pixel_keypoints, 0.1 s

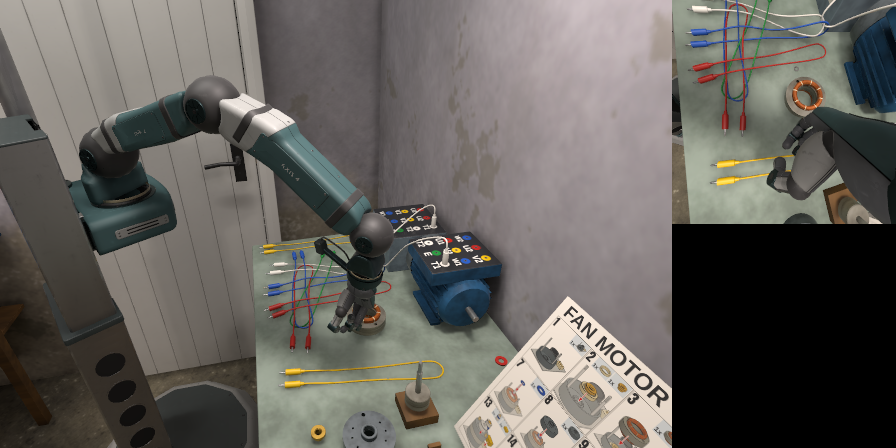R 5 220 786, -47 88 3, 46 22 86, 8, tips 18 30 106, 18 63 108, 7 44 74. Base. Camera 657, -3 -87 -49

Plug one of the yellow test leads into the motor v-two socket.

R523592502492673493498671503t500500500i500500500m500500500 B500500500
